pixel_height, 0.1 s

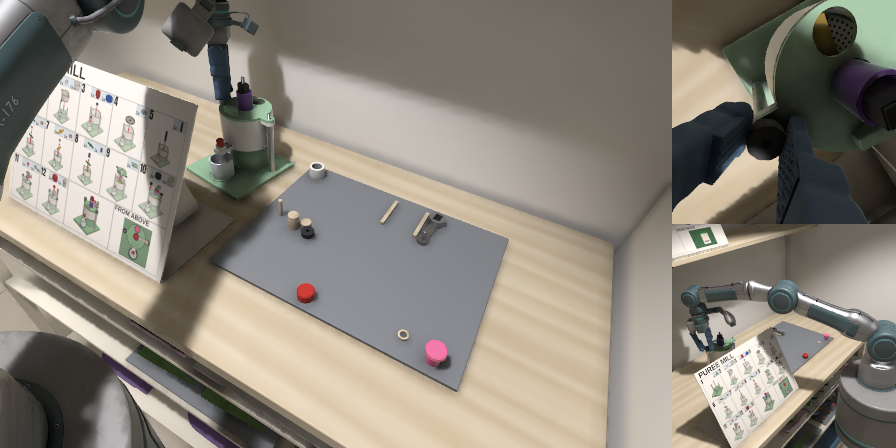R -221 388 821, 3 99 -17, 13 -17 -98, 23. Base. Camera 546, 4 68 73, 100 -6 0

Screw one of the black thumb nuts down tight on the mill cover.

R219092158500558501490 B500500500
